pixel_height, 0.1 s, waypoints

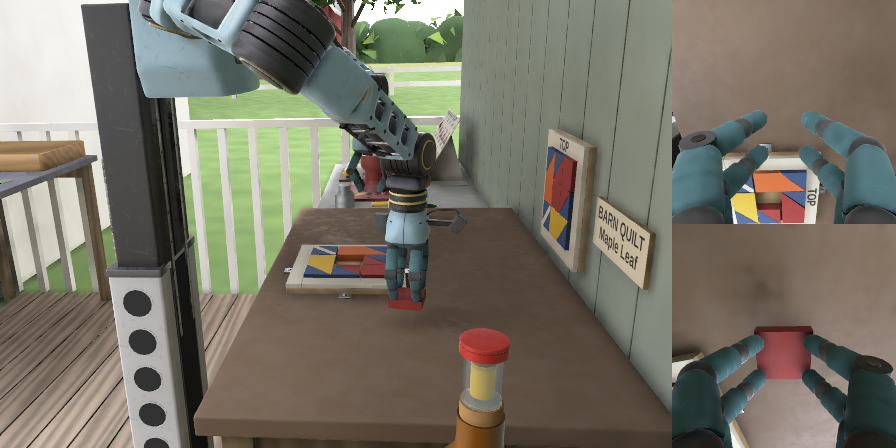R 108 379 884, 0 100 0, -27 0 -96, 34, tips 19 -25 131, 19 25 131, -19 25 131, -19 -25 131. L 74 315 1348, 0 100 0, 99 0 -11, 29, tips 18 23 131, 19 -23 131, -19 -23 131, -19 23 131. Base. Camera 446, -1 29 96, 100 3 0

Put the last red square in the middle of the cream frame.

R378262070501491501485t500508498i500486496m500486496r500514496 L370184131500500500501t500500500i500500500m500500500r500501500 B500500500
